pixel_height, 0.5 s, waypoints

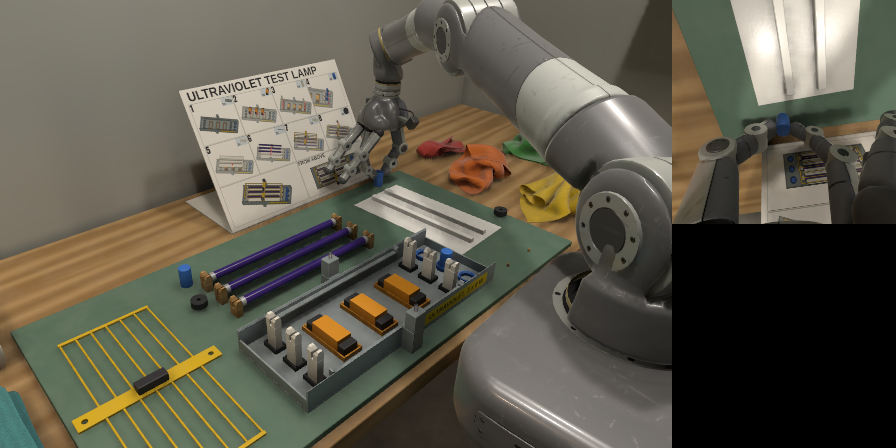R 107 509 1136, -4 100 -3, -84 -5 -54, 15, tips 0 -21 176, 30 123 159, 0 17 177, -30 121 159. Base. Camera 565, 1 50 86, 100 -1 0

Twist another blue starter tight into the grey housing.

R379154091500500500485t500528485i500484511m500458476r500485511 B501500500
